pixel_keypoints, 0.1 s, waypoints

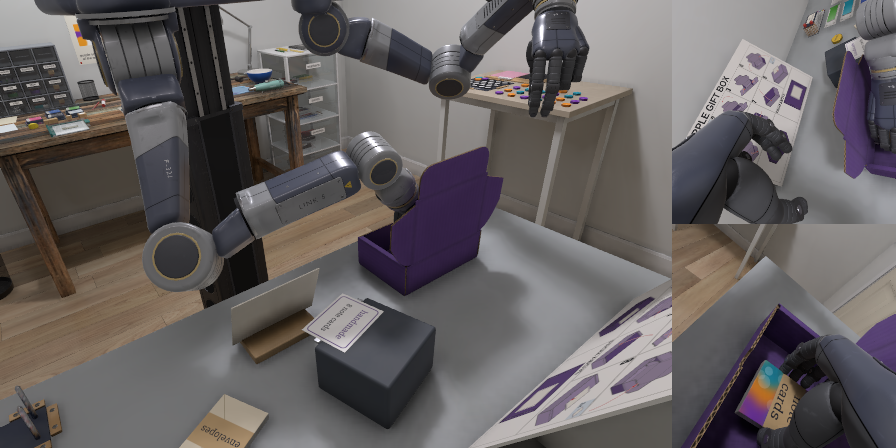R 152 40 799, 6 86 51, 81 -34 48, 60, tips 16 8 124, 21 83 125, 4 83 125, -13 83 122, -28 80 110. L 327 -196 696, 4 89 45, 24 -44 86, 50, tips 15 -14 125, 23 -79 126, 6 -79 125, -10 -40 66, -22 -39 60. Base. Camera 473, -5 -87 -50

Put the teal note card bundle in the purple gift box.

R581457512567551516591532506t499515499i501492499m500497500r501497500l500500500 L711198499695314496702326502t500500500i500500500m500500501r500500500l500500500 B500500500
